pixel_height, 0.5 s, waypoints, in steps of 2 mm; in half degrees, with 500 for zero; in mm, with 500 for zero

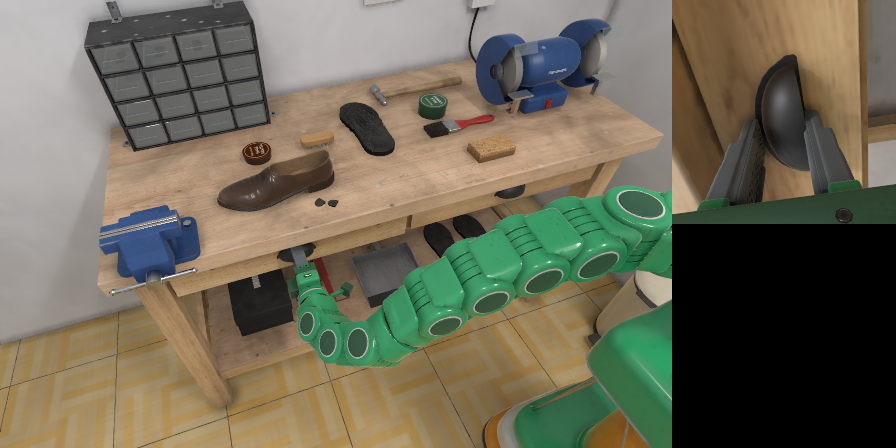R -121 787 645, -32 1 95, 0 100 -1, 33. Camera 1557, -2 72 69, 100 3 0

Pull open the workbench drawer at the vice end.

R320322385501499499467
